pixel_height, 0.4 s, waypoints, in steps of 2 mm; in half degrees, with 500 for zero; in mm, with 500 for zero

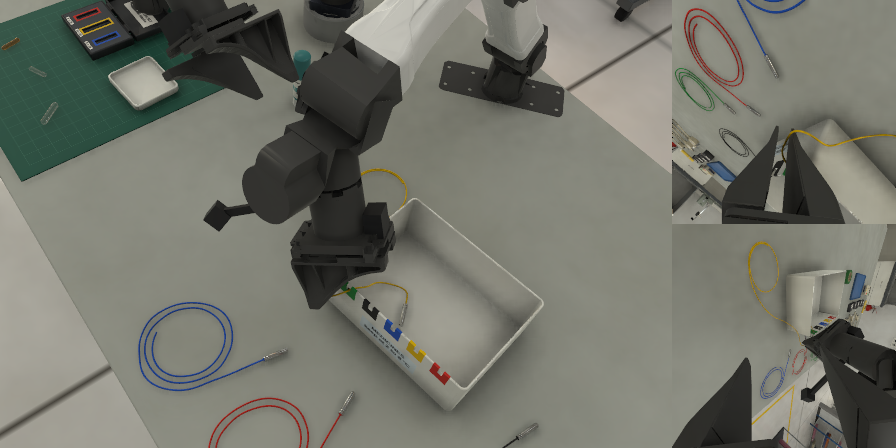R -41 536 546, 50 65 -58, 58 -74 -33, 75. L 19 632 309, 21 85 -48, 30 42 86, 13. Camera 1498, 6 84 54, 100 -7 0

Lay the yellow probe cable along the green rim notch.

R271080482500500501500 L316293434500500501500
